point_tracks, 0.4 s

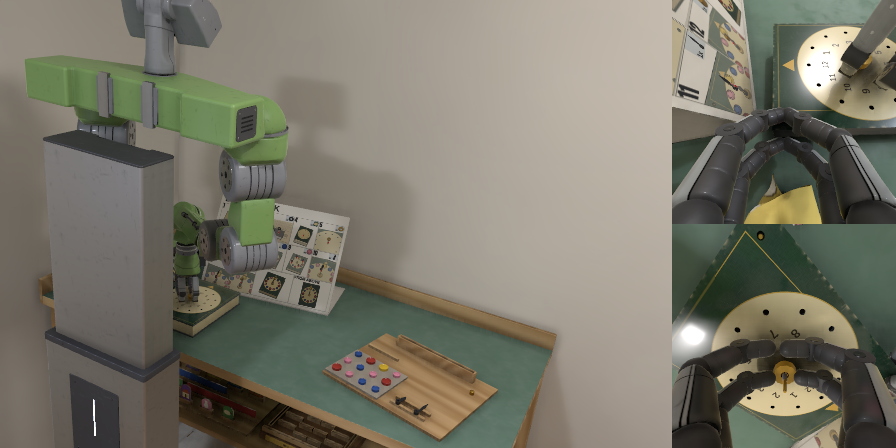R -431 215 1958, -9 92 37, -33 -38 86, 3, tips 18 -15 127, 18 4 125, -18 17 130, -18 -17 130. L -453 164 2087, 55 83 -3, -48 29 -83, 0, tips 19 4 146, 18 -5 146, -18 -5 146, -18 5 146. Base. Camera 1816, 9 -92 -37
0: (185.6, 259.9, 1.913)
1: (185.9, 299.4, 1.948)
2: (184.8, 295.7, 1.967)
3: (0.018, -0.015, 0.127)
4: (0.018, 0.004, 0.125)
5: (-0.018, 0.017, 0.130)
6: (-0.018, -0.017, 0.130)
10: (166.1, 243.8, 2.091)
11: (185.3, 277.5, 2.079)
12: (189.6, 275.2, 2.096)
13: (0.019, 0.004, 0.146)
14: (0.018, -0.005, 0.146)
15: (-0.018, -0.005, 0.146)
16: (-0.018, 0.005, 0.146)
base: (0.000, 0.000, 0.000)

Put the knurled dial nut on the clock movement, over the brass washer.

0: (187.4, 258.3, 1.927)
1: (183.9, 297.0, 1.963)
2: (189.9, 294.2, 1.982)
3: (0.018, -0.014, 0.127)
4: (0.018, 0.005, 0.125)
5: (-0.018, 0.004, 0.123)
6: (-0.018, -0.003, 0.123)
10: (166.0, 245.0, 2.091)
11: (185.0, 278.8, 2.080)
12: (189.3, 276.5, 2.096)
13: (0.018, -0.025, 0.127)
14: (0.018, 0.035, 0.116)
15: (-0.018, 0.034, 0.115)
16: (-0.018, -0.034, 0.115)
